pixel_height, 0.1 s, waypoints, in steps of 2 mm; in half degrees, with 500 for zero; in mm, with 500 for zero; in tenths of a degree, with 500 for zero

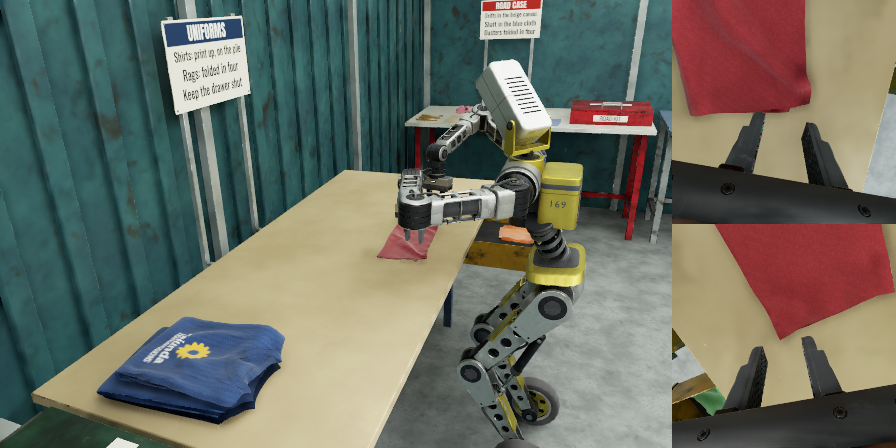R 336 715 1899, -2 100 -4, -82 1 57, 36. L 222 717 1631, 4 100 6, 82 0 -57, 38. Base. Camera 1620, -2 37 93, 100 5 0

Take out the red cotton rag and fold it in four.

R432204458500507500504 L409233458501507501500 B500500500
